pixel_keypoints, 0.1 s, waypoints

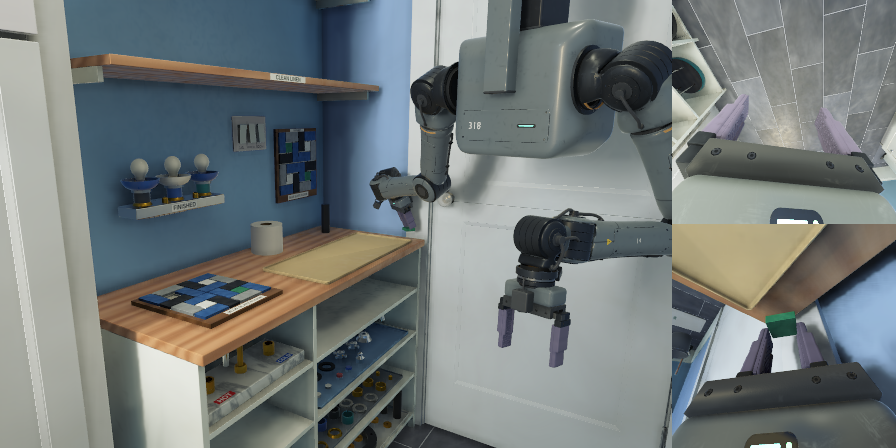R 288 0 1911, 41 85 33, -34 -20 92, 36. L 353 228 885, -4 99 12, 57 12 -81, 94. Base. Camera 465, 0 -98 -21

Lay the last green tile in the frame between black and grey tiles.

R560459500573500509570499491 L696590499 B532516489
